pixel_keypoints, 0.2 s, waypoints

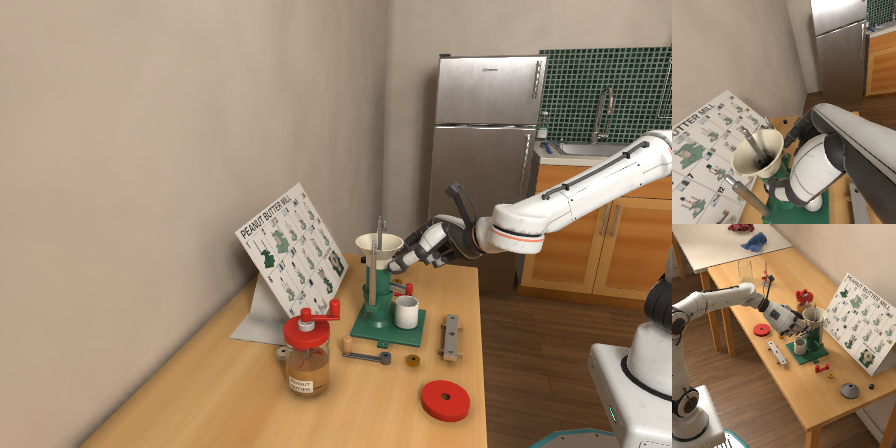R 140 73 933, -76 50 42, 28 -33 90, 40, tips 22 24 176, 21 109 178, 9 62 105, -14 57 93, -31 56 82. Base. Camera 568, -1 -94 -34

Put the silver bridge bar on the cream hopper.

R622508490574555493577541487t500500500i500501500m500500500r500500500l501500501 B500500500
